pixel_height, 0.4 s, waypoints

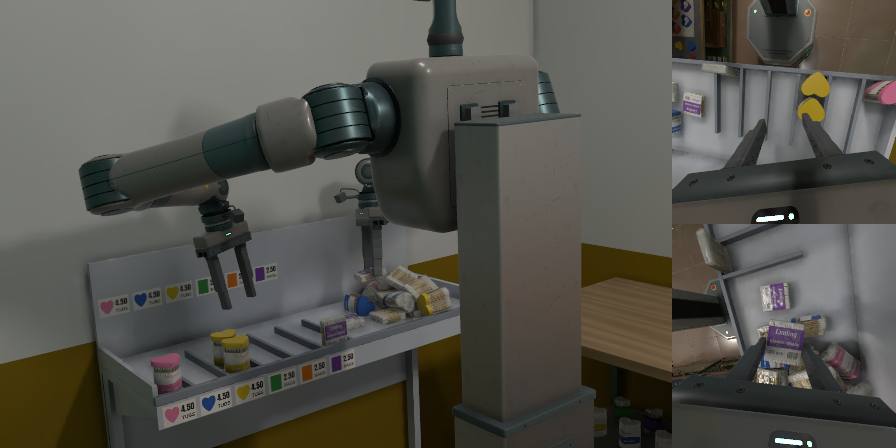R 70 507 1990, -1 98 -18, -26 17 95, 66. L -249 483 1713, 17 98 1, -63 12 -76, 66. Base. Camera 630, -1 19 98, 100 5 0

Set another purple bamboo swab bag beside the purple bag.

R347262157494505573498 L273263196493445458520 B500500500
